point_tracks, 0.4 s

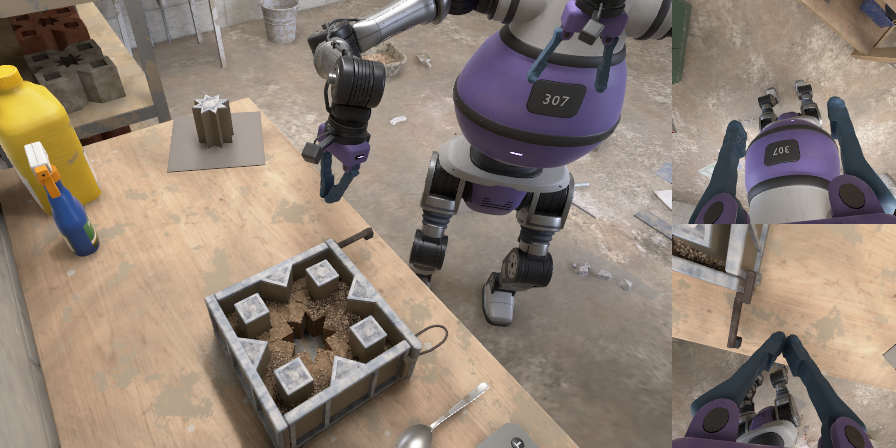R -10 -55 817, -20 75 63, -59 -61 53, 0. L 404 -254 803, -4 68 73, -98 -17 11, 100. Camera 1570, 4 -68 -73
0: (343.9, 133.5, 0.741)
1: (332.9, 195.5, 0.812)
2: (326.4, 189.1, 0.822)
10: (596.9, 7.6, 0.716)
11: (530.6, 73.3, 0.810)
12: (601.5, 82.6, 0.797)

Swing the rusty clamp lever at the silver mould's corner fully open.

0: (371.7, 165.3, 0.692)
1: (367.4, 224.6, 0.773)
2: (359.5, 217.8, 0.783)
10: (597.1, 7.7, 0.716)
11: (530.7, 73.3, 0.810)
12: (601.6, 82.6, 0.797)
